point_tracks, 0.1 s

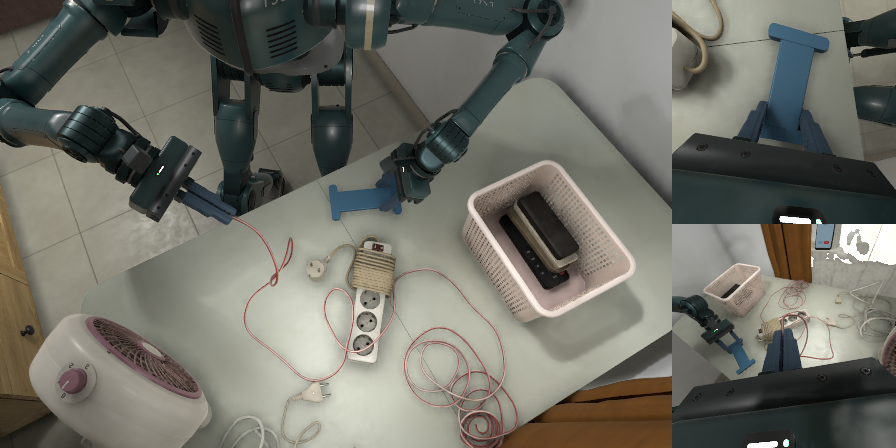R -163 -15 689, 81 51 29, -40 85 -35, 2. L 103 -62 1002, -46 41 79, -11 -91 40, 46. Camera 911, -1 -40 -92
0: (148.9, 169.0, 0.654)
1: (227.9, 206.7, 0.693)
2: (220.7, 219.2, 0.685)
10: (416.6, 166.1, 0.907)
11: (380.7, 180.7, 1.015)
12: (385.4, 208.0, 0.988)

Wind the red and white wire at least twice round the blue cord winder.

0: (148.9, 169.8, 0.655)
1: (227.8, 207.6, 0.693)
2: (221.2, 219.2, 0.686)
10: (416.6, 166.1, 0.907)
11: (381.1, 182.7, 1.013)
12: (385.0, 205.9, 0.990)
